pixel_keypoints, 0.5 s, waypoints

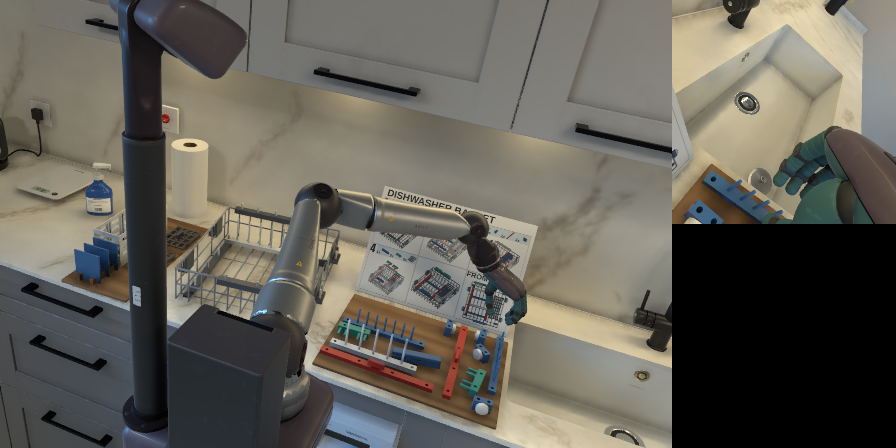R 390 210 1357, -11 88 47, 95 23 -20, 25, tips 15 27 124, 20 67 126, 4 67 125, -13 67 121, -28 69 109. Base. Camera 900, 13 -87 -47

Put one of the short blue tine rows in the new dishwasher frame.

R681597508659656508676662508t500500500i500500500l500500500
